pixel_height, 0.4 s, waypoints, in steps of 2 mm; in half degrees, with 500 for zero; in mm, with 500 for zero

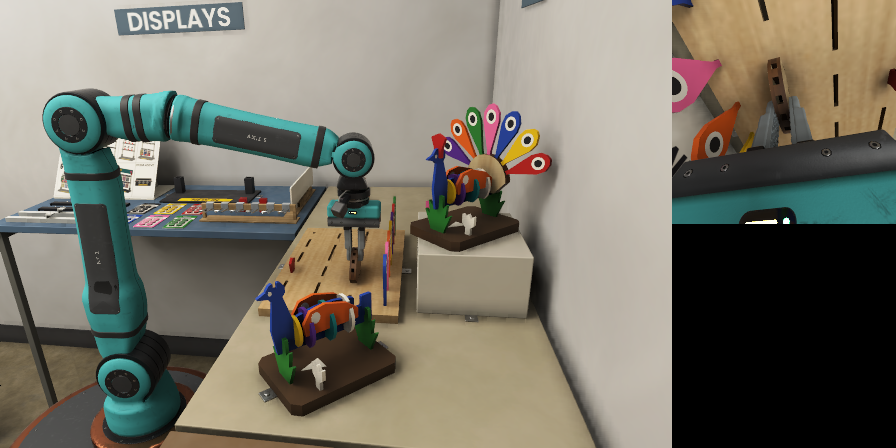R 27 430 961, -1 100 0, -99 -1 17, 14. Camera 1351, -1 35 94, 100 4 0

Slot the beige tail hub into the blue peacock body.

R354246470500500500486
